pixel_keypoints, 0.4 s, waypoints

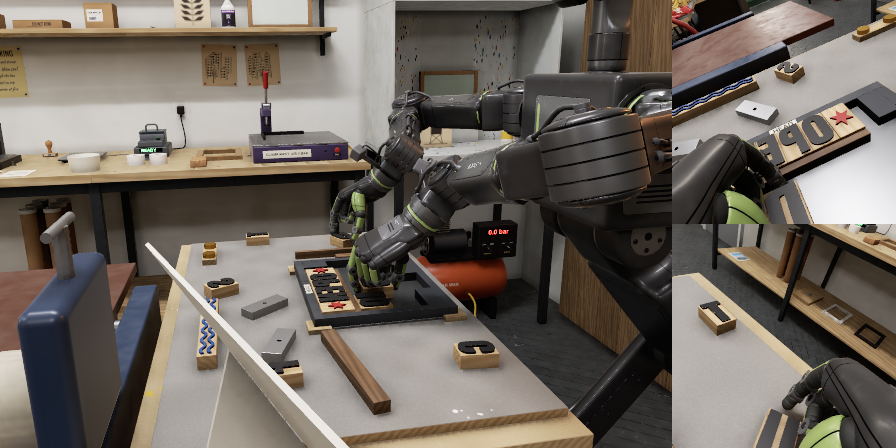R 16 19 1265, -27 96 6, -57 -21 80, 40, tips 15 9 124, 15 84 126, 6 43 74, -10 41 66, -22 39 60. L 65 100 954, -3 84 55, 99 -7 16, 30, tips 15 -15 124, 15 -76 126, 6 -44 63, -10 -42 56, -22 -42 51. Base. Camera 386, -2 -97 -26

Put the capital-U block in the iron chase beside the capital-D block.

R521437501515521499498511503t500500500i500500500m500500499l500500500 L544506496548595495528597498t501485498i501515498m500500500r500500500l501501500 B500500500
